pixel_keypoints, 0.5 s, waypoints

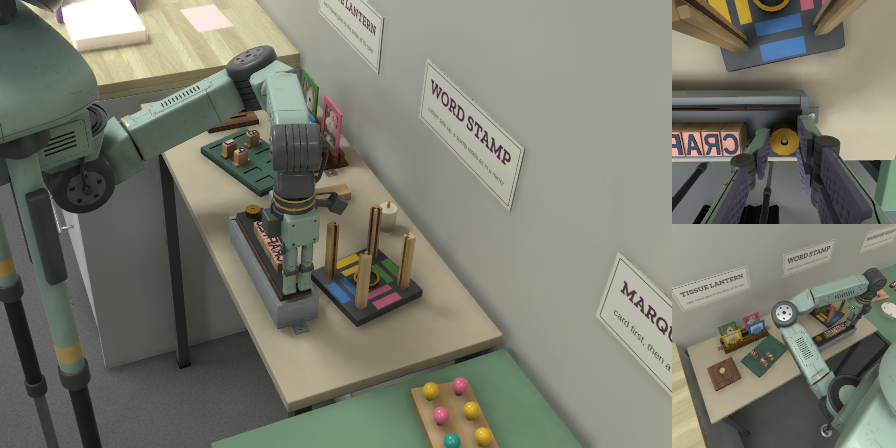R -69 82 1330, -5 78 63, 40 59 -70, 24. Base. Camera 990, 5 -78 -63

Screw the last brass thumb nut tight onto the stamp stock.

R458487500464566496449582503 B500500500
